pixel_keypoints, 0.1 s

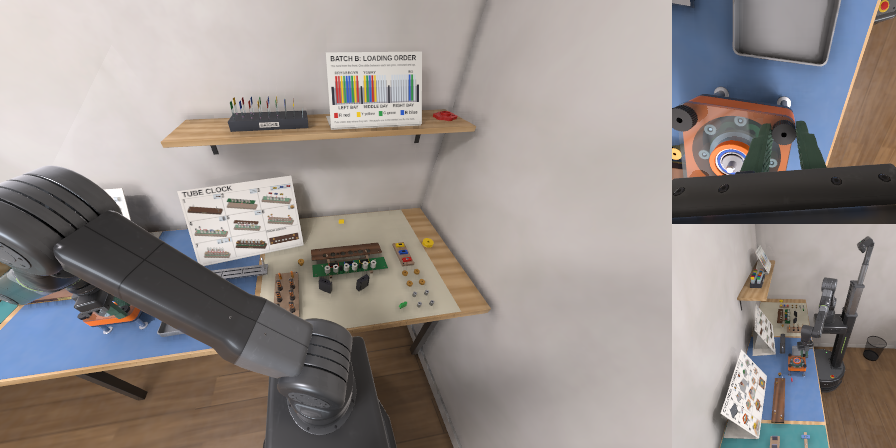R -618 247 649, 0 75 66, 38 61 -69, 25. Base. Head -9 41. Camera 723, 0 -75 -66

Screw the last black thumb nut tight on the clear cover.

R258590500291612507284639492
